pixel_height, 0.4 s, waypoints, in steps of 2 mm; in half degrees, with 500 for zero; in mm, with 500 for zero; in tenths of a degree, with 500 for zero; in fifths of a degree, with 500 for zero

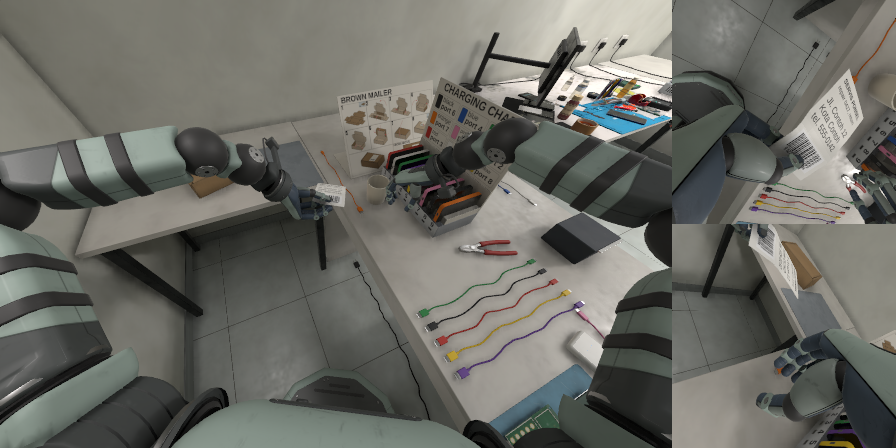R 164 414 407, -7 99 -11, -79 1 61, 31, tips 12 17 105, 17 61 105, 4 62 105, -11 62 102. L -22 375 375, 93 26 25, 25 -97 7, 0, tips 13 -33 104, 18 -42 105, 4 -42 105, -11 -38 102. Base. Head 6 50. Camera 1345, 0 77 63, 100 0 0

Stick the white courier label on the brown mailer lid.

R399203466500500500501t500500500i500500500m500500500r500500500 L326201485500500500501t502487495i499509496m500504498r500500500 B569507560 E499500
